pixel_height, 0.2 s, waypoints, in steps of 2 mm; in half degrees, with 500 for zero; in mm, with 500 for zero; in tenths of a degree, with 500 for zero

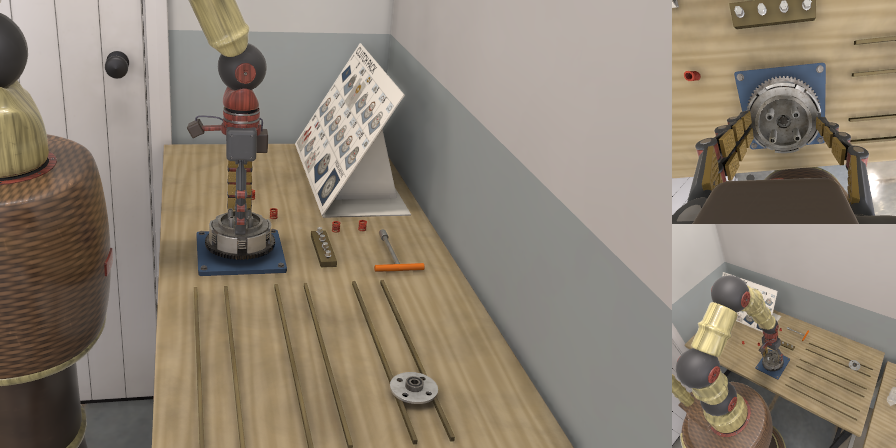R -140 641 1332, -1 100 0, 12 0 -99, 93. Base. Camera 1544, 3 44 90, 100 -6 0

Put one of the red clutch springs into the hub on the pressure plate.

R240207458 B500500500
